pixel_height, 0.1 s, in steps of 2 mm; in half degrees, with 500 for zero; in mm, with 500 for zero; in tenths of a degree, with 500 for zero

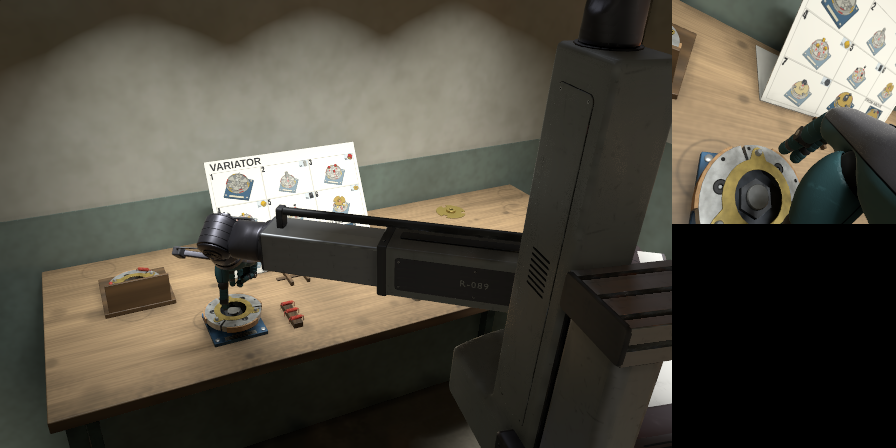R -214 734 1086, -2 100 0, 11 0 99, 73, tips 15 4 122, 24 91 123, 6 92 123, -9 32 78, -18 32 70. Base. Camera 1674, 1 46 89, 100 -2 0

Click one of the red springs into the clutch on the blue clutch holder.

R230290472500500500499t500499500i500500500m501499500r500499499l500500501 B500500500
